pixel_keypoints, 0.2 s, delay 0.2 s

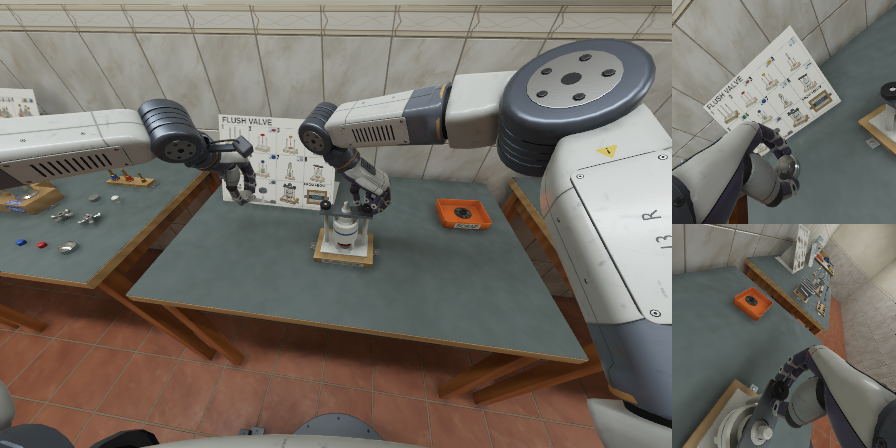R 81 -43 560, 0 71 71, 100 6 -6, 21, tips 15 27 124, 24 64 125, 6 63 126, -10 43 56, -22 41 51. L -227 -75 558, 0 71 70, -13 70 -71, 34, tips 16 -22 124, 24 -70 126, 7 -71 126, -10 -43 56, -22 -42 51. Base. Head 3 45. Camera 541, 0 -71 -70

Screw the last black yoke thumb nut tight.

R537408501520475490541470509t500494500i500509500m500510499r500500503l500499504 L393385501405461510412447491t501492499i499503500m500504499r500500500l501501501 B500500500 E499500
